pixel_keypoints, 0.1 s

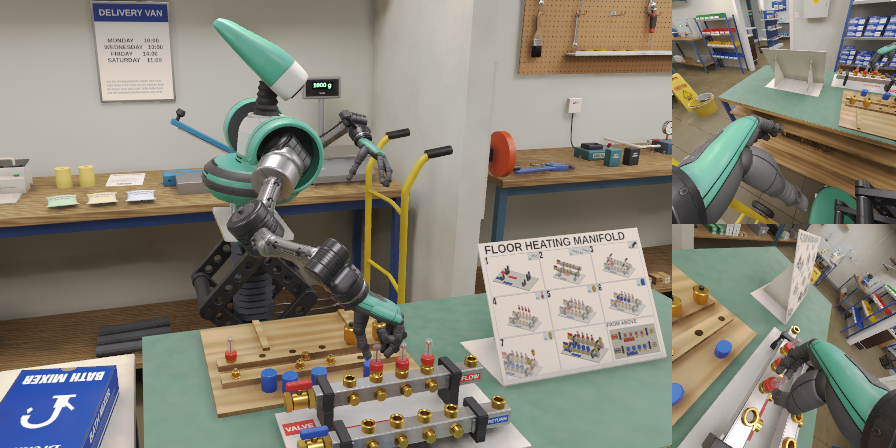R 75 233 1142, -1 95 31, 93 -11 36, 21, tips 15 28 125, 24 65 126, 6 65 125, -10 41 66, -22 39 60. L 93 -138 1897, -26 95 -19, -86 -14 50, 96, tips 15 12 123, 21 -106 124, 4 -106 125, -13 -107 122, -28 -104 102. Base. Camera 724, 1 -95 -31

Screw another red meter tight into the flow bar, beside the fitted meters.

R541597501528690499551683502t500500500m500500500l500500500 L539377500 B500500500
